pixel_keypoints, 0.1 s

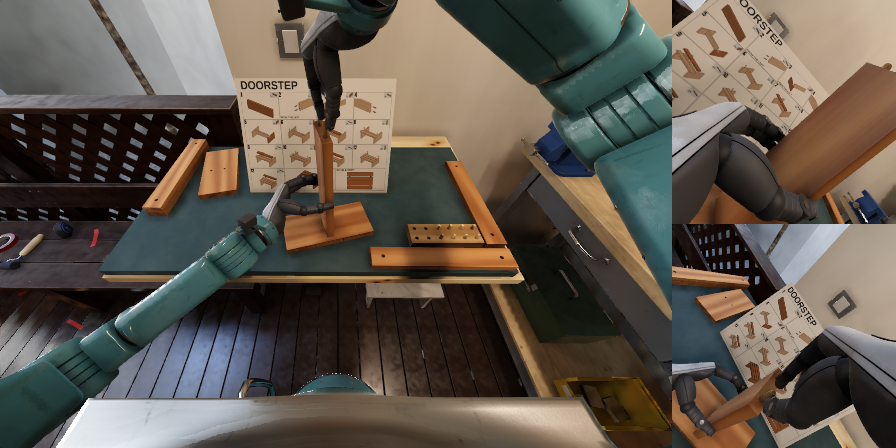R -16 -166 343, -1 62 78, -43 -71 56, 7, tips 15 31 124, 15 62 125, 6 43 74. L -29 -70 496, 97 -20 16, 26 76 -60, 68, tips 15 -5 124, 21 -88 125, 4 -89 125. Base. Head 0 52. Camera 509, 0 -62 -78

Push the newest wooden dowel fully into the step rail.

R490174460497347466488334475t500499500i500500500m500500500 L431466499490468508483435490t504454490i500530496m500516498 B500500500 E500499
